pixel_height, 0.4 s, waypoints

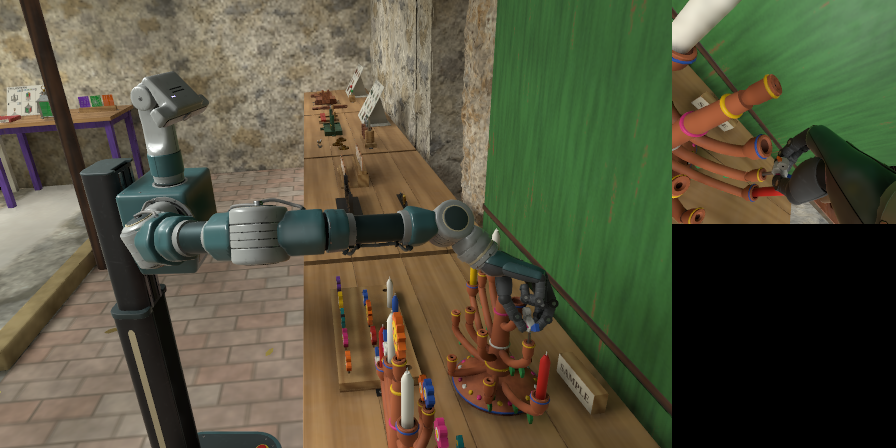R 304 512 700, 14 90 -42, 99 -15 1, 9, tips 15 34 124, 23 58 125, 6 59 125, -10 43 56, -22 41 51. Base. Camera 759, -2 40 92, 100 6 0

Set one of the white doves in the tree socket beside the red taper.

R529325240500500500491t502516495i499492497m499494497r500499500l501499501 B500500500
